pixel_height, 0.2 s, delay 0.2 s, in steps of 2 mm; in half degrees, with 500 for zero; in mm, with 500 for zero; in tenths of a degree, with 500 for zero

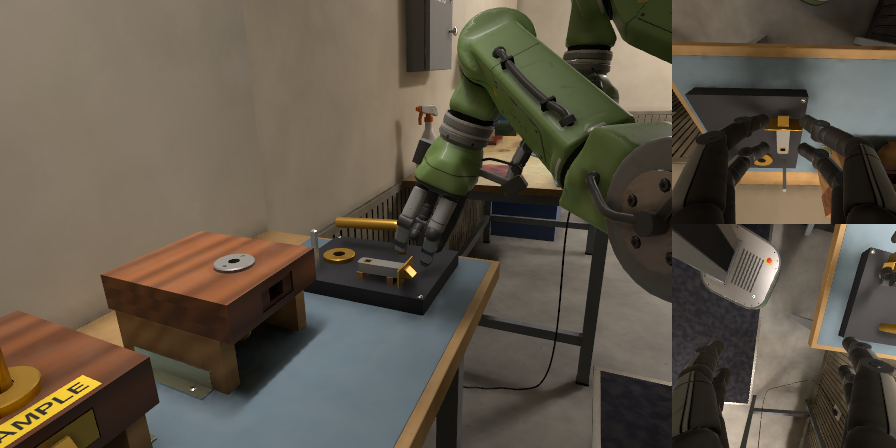R 325 168 646, -11 99 -6, -95 -8 30, 126, tips 18 -74 147, 18 74 147, -18 74 147, -18 -74 147. L 103 225 578, -30 94 16, -48 0 -87, 33, tips 18 25 146, 18 -25 146, -18 -25 146, -18 25 146. Base. Camera 1157, -2 31 95, 100 6 0

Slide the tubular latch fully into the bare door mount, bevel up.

R564181494500500500500 L410266446500500500500t500500500i500500500m500500500r500500500 B500500500
